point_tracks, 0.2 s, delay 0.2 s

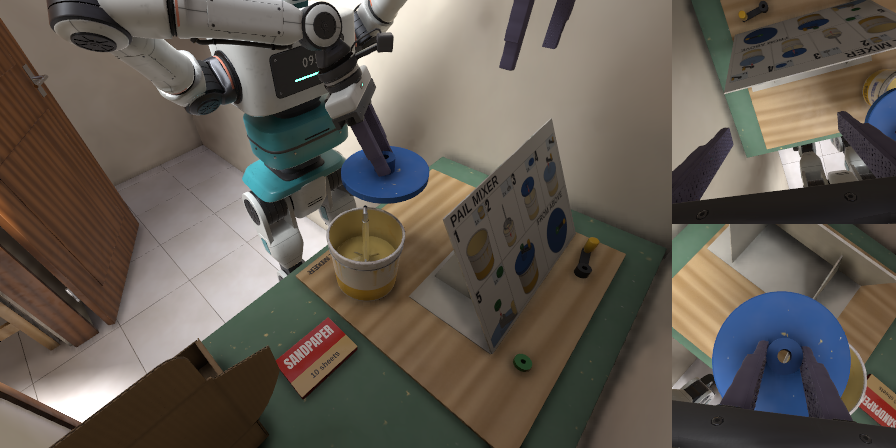R 95 -121 656, 47 70 54, -27 69 -67, 39. L 345 -307 596, 7 71 70, -78 48 -41, 128. Camera 657, -7 -71 -70
0: (356.5, 106.2, 0.591)
1: (386.2, 152.4, 0.676)
2: (381.0, 169.7, 0.636)
10: (556.5, -35.1, 0.512)
11: (506.1, 61.4, 0.566)
12: (551.9, 38.9, 0.626)

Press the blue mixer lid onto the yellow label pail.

0: (335.4, 130.0, 0.551)
1: (368.9, 177.8, 0.632)
2: (363.4, 194.4, 0.599)
10: (556.5, -35.2, 0.512)
11: (506.1, 61.2, 0.566)
12: (551.8, 38.8, 0.626)
